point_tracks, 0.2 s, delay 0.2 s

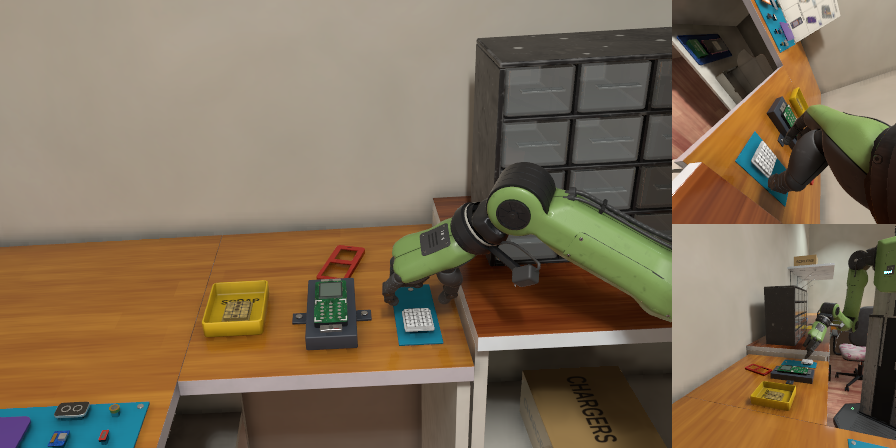R 112 100 928, 3 58 81, -100 4 1, 35, tips 15 12 125, 15 81 125, 6 43 74, -10 40 66. Base. Camera 560, -6 -89 -44
0: (424.5, 248.2, 0.831)
1: (437.8, 296.1, 0.928)
2: (397.6, 297.5, 0.929)
3: (0.015, 0.012, 0.125)
4: (0.015, 0.081, 0.125)
5: (0.006, 0.043, 0.074)
6: (-0.010, 0.040, 0.066)
base: (0.000, 0.000, 0.000)

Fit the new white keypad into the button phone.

0: (424.6, 267.1, 0.843)
1: (438.2, 313.0, 0.940)
2: (398.3, 314.5, 0.940)
